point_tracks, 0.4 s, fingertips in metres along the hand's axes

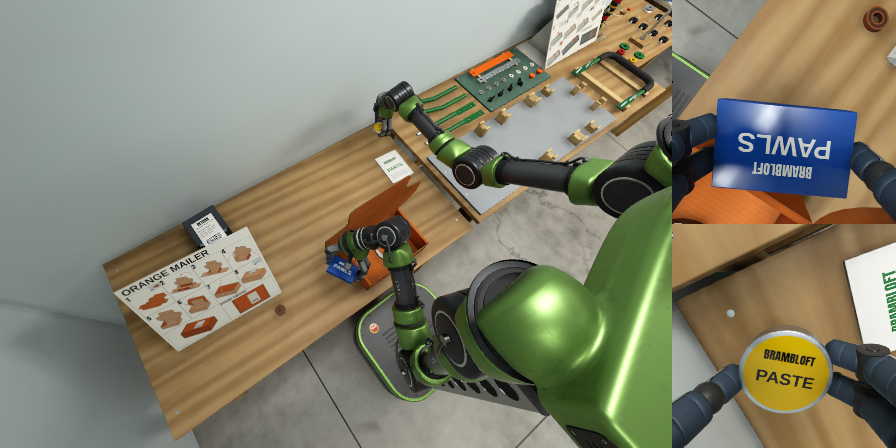R 178 -392 1250, -5 41 91, 28 88 -38, 49, tips 0 -33 145, 12 34 146, -12 33 146. L 22 132 930, -24 63 74, -90 -42 7, 78, tips 0 48 145, 12 -48 146, -12 -48 146. Base. Camera 1885, 5 -41 -91
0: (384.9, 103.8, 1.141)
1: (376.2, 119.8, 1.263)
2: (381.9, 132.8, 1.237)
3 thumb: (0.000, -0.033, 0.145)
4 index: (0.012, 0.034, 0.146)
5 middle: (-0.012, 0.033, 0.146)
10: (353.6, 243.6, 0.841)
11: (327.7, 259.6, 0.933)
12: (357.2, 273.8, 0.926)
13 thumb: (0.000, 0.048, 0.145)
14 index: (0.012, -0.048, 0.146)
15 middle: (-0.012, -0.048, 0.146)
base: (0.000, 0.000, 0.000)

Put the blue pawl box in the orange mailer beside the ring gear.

0: (384.8, 103.7, 1.141)
1: (376.7, 121.1, 1.260)
2: (381.2, 131.3, 1.240)
3 thumb: (0.000, -0.005, 0.136)
4 index: (0.012, 0.007, 0.137)
5 middle: (-0.012, 0.009, 0.139)
10: (380.9, 233.3, 0.910)
11: (358.2, 247.4, 1.010)
12: (380.5, 260.6, 0.997)
13 thumb: (0.000, 0.014, 0.139)
14 index: (0.012, -0.020, 0.143)
15 middle: (-0.012, -0.020, 0.143)
